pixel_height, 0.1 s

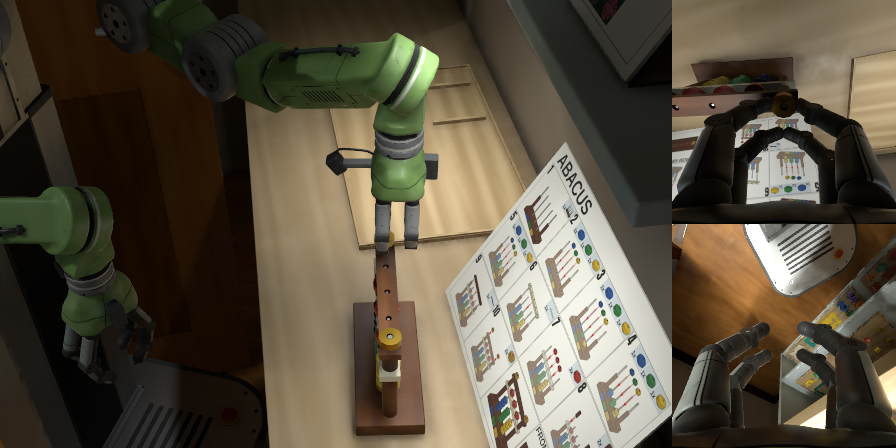R -337 940 800, 0 100 0, 69 0 72, 30, tips 18 -23 146, 18 23 147, -18 23 147, -18 -23 147. L 52 808 887, 0 100 0, 8 0 100, 21, tips 18 18 147, 18 -19 146, -18 -6 142, -18 6 142. Base. Camera 982, -2 66 75, 100 4 0

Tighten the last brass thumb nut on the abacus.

R115357042500500500501t500499500i500501500m500501500r500499500 L395240175499561500485t500488495i500515495m500503499r500497499 B500500500
